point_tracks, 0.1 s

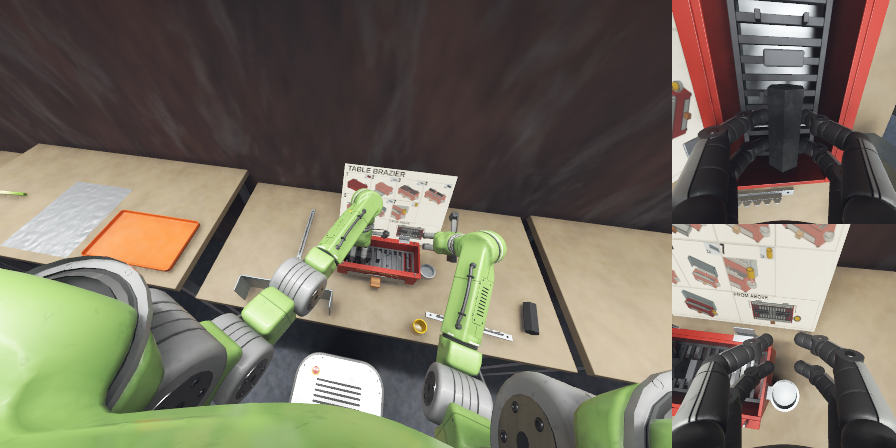R 336 56 764, 2 0 100, 100 3 -2, 23, tips 18 -19 147, 18 20 147, -18 20 146, -18 -20 147. L 84 106 840, -2 66 75, -18 74 -65, 30, tips 19 24 146, 18 -23 146, -18 -23 146, -18 23 146. Base. Camera 816, 0 -58 -81
0: (451.2, 242.6, 0.644)
1: (427.2, 239.3, 0.764)
2: (439.9, 239.7, 0.763)
3: (0.018, -0.019, 0.147)
4: (0.018, 0.020, 0.147)
5: (-0.018, 0.020, 0.146)
6: (-0.018, -0.020, 0.147)
10: (360.7, 230.9, 0.749)
11: (356.6, 256.7, 0.823)
12: (358.1, 245.8, 0.856)
13: (0.019, 0.024, 0.146)
14: (0.018, -0.023, 0.146)
15: (-0.018, -0.023, 0.146)
16: (-0.018, 0.023, 0.146)
base: (0.000, 0.000, 0.000)

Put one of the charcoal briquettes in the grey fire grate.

0: (451.2, 242.5, 0.644)
1: (427.2, 239.3, 0.765)
2: (439.9, 239.7, 0.764)
3: (0.018, -0.020, 0.147)
5: (-0.018, 0.021, 0.146)
10: (360.6, 231.2, 0.751)
11: (356.7, 255.3, 0.829)
12: (357.7, 247.6, 0.853)
13: (0.019, 0.015, 0.143)
14: (0.018, -0.010, 0.141)
15: (-0.018, -0.010, 0.142)
16: (-0.018, 0.010, 0.142)
